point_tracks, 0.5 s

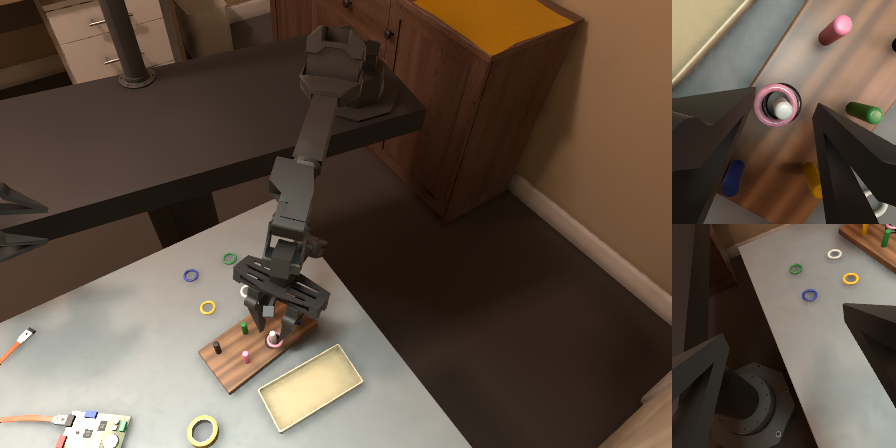R -453 3 729, 80 11 59, 36 71 -61, 66. L -102 171 775, -18 83 53, -89 -37 28, 34. Camera 761, 3 -63 -77
0: (-64.5, 215.9, 0.658)
1: (37.9, 205.7, 0.755)
2: (36.8, 245.9, 0.703)
10: (281.3, 270.9, 0.712)
11: (258.0, 321.3, 0.783)
12: (286.4, 335.8, 0.768)

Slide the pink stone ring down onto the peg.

0: (-64.5, 215.6, 0.658)
1: (38.0, 205.6, 0.755)
2: (36.9, 245.7, 0.703)
10: (294.1, 224.3, 0.683)
11: (259.9, 277.1, 0.758)
12: (307.2, 299.8, 0.734)
